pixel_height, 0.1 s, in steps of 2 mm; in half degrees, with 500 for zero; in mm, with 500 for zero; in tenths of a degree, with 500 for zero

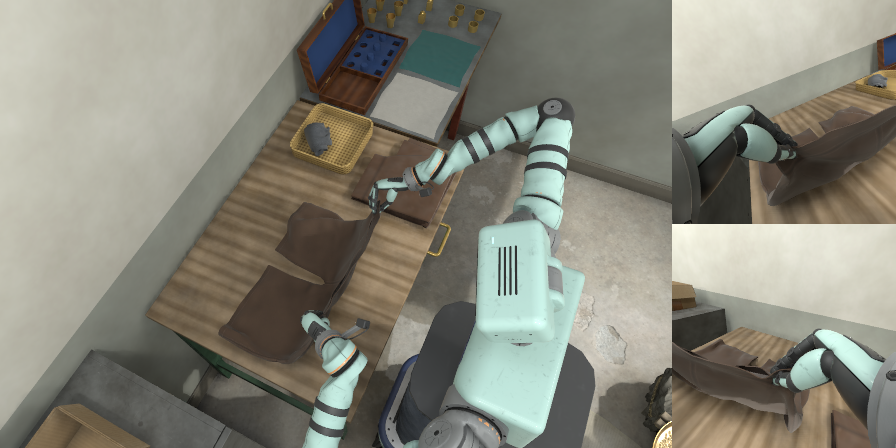R 49 1105 681, -41 76 -51, -88 -17 44, 0, tips 9 32 104, 18 38 104, 2 42 107. L -95 1106 388, 9 85 52, 88 17 -44, 0, tips 11 -34 105, 18 -41 105, 3 -43 106. Base. Camera 2148, -4 86 50, 100 5 0

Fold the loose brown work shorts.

R374209521t509533482i497480488m502485492 L318315521t507463480i496523486m501514492 B500500500
